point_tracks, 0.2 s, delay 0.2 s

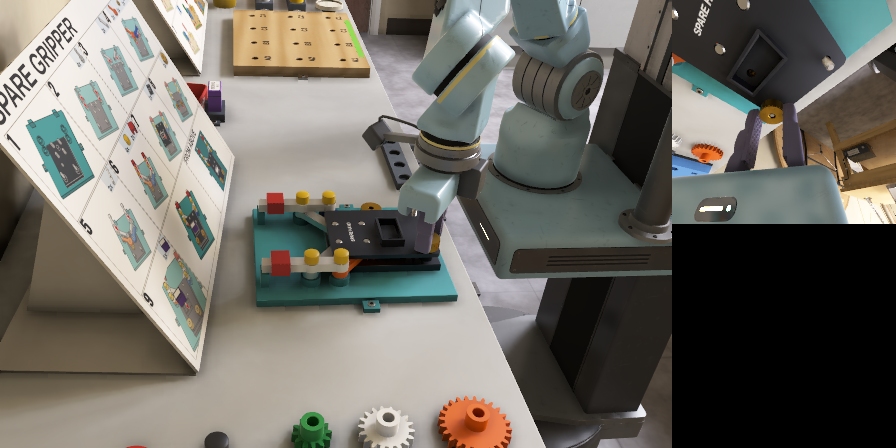R 111 5 789, -7 83 55, 46 -46 76, 25. Camera 1337, 7 -83 -55
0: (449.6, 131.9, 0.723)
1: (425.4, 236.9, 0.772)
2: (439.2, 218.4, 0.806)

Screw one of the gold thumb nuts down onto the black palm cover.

0: (456.4, 136.6, 0.718)
1: (423.3, 232.9, 0.781)
2: (454.0, 230.7, 0.789)
